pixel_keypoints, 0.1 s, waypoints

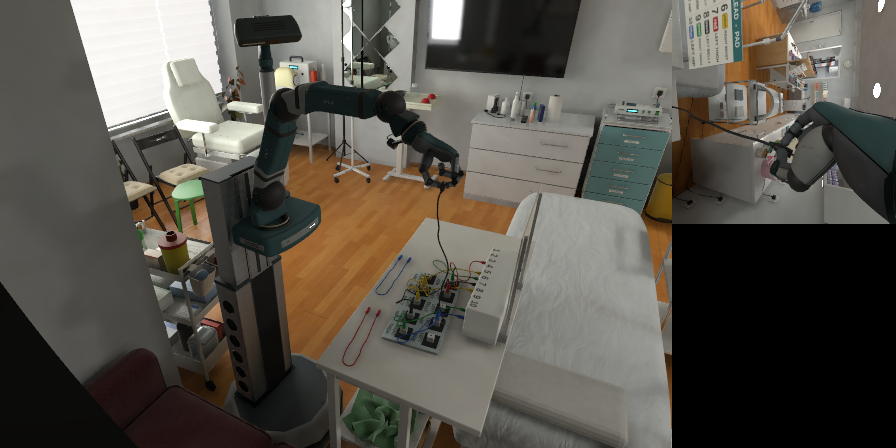R 254 -82 1019, 5 99 -16, 100 -5 -3, 1, tips 18 35 106, 19 57 108, 7 45 63. Base. Camera 1915, -3 -87 -49

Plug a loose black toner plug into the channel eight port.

R584383492585455492591456492t500506497i501493496m500500500 B500500500
